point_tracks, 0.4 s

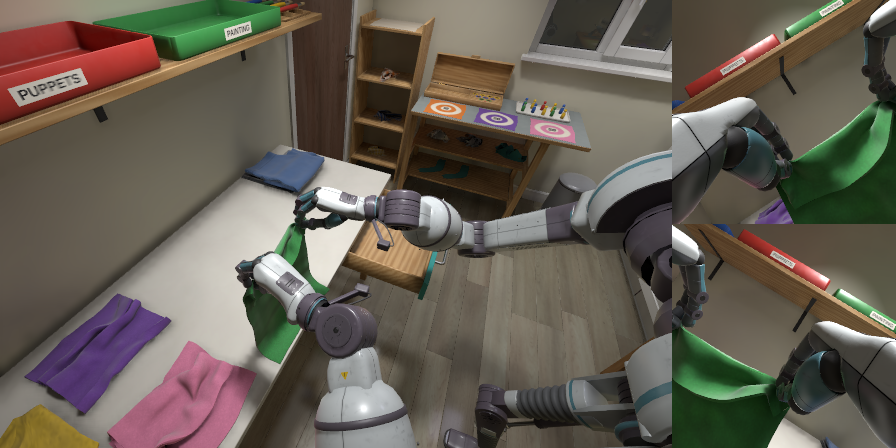R -83 -3 810, -70 40 59, -67 -65 -35, 0, tips 21 54 151, 28 66 153, 6 70 154. L -168 123 671, -60 25 76, 58 79 19, 0, tips 22 -52 151, 30 -71 154, 6 -68 153. Base. Camera 1649, 4 -73 -68
0: (335.3, 200.9, 0.739)
1: (305.4, 224.2, 0.813)
2: (299.8, 219.1, 0.806)
3: (0.021, 0.054, 0.151)
4: (0.028, 0.066, 0.153)
5: (0.006, 0.070, 0.154)
10: (282.3, 273.8, 0.580)
11: (258.9, 284.4, 0.673)
12: (253.0, 277.2, 0.669)
13: (0.022, -0.052, 0.151)
14: (0.030, -0.071, 0.154)
15: (0.006, -0.068, 0.153)
base: (0.000, 0.000, 0.000)

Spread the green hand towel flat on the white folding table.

0: (313.8, 204.9, 0.773)
1: (292.1, 230.7, 0.851)
2: (286.1, 226.4, 0.846)
3: (0.026, 0.083, 0.136)
4: (0.029, 0.048, 0.145)
5: (0.007, 0.058, 0.149)
10: (259.6, 272.6, 0.617)
11: (246.0, 288.6, 0.712)
12: (240.0, 282.1, 0.711)
13: (0.026, -0.083, 0.136)
14: (0.029, -0.048, 0.143)
15: (0.007, -0.060, 0.148)
